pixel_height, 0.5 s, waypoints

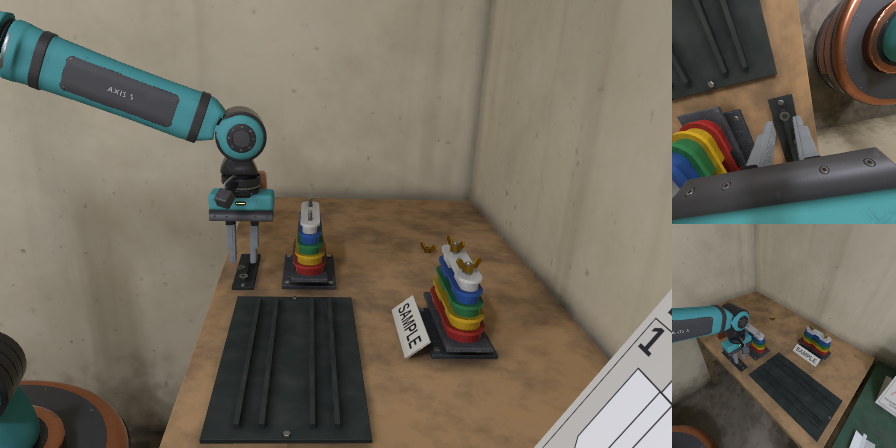R -156 409 984, 0 100 0, -100 0 -4, 26. Camera 465, 1 33 94, 100 -3 0

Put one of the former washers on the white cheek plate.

R242270025500500500500
